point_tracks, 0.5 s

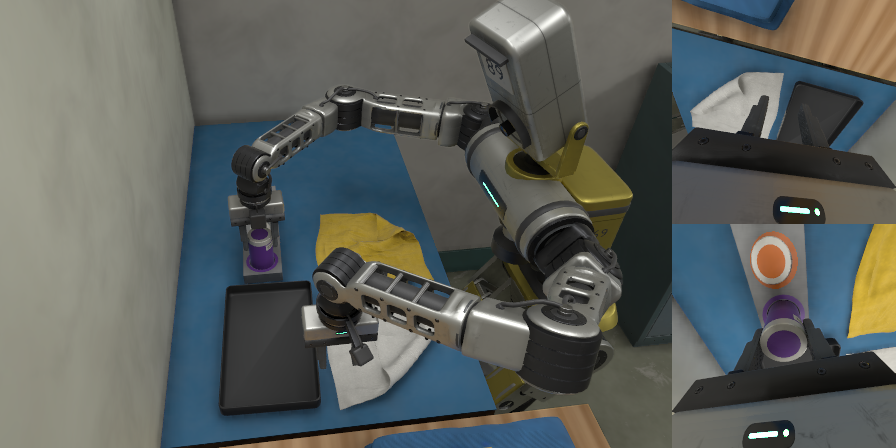R -165 40 1255, 0 75 66, 98 -12 14, 52. L 5 219 939, -1 71 70, -99 9 -10, 42. Base. Camera 1724, 0 -75 -66
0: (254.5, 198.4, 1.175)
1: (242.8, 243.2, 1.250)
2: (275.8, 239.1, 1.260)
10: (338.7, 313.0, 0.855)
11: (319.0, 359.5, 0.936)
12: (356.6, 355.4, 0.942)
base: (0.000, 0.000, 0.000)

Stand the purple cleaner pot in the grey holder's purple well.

0: (255.2, 204.1, 1.185)
1: (244.9, 248.1, 1.260)
2: (274.8, 244.3, 1.270)
10: (338.8, 312.9, 0.855)
11: (319.1, 359.4, 0.936)
12: (356.7, 355.3, 0.942)
